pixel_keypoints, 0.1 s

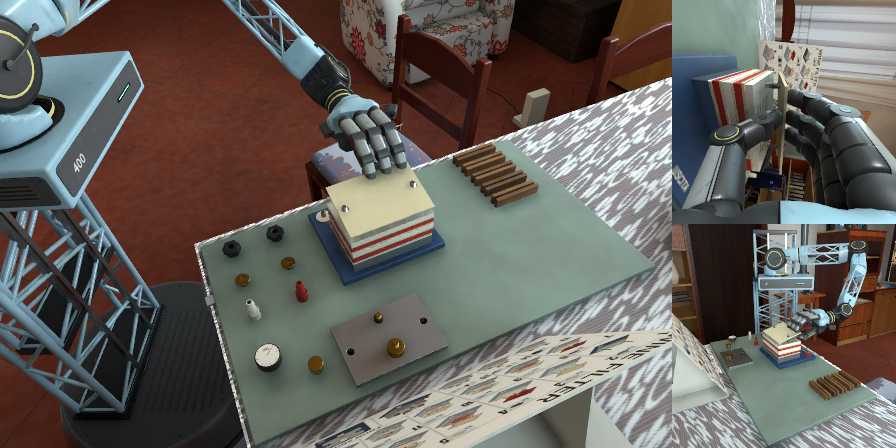R 85 -102 849, 39 74 -55, -3 -58 -81, 0, tips 0 -13 175, 30 9 178, 0 9 178, -30 9 177. Base. Camera 709, -9 -68 -73

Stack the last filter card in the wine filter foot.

R518354500545421500546410500t500499500i500501500m500501500r500501500 B500500500
